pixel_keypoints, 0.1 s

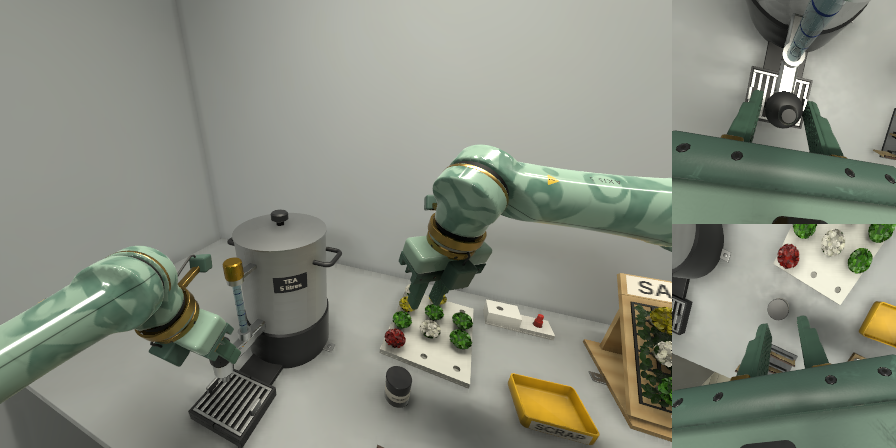R 146 121 430, -7 79 61, 97 -10 24, 30. L -194 210 439, 16 68 72, 92 15 -35, 46. Base. Head -20 23. Camera 1269, 0 -92 -39

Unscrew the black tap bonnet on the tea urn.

R612527501 L333629544390707470379667529 B500500500 E501500
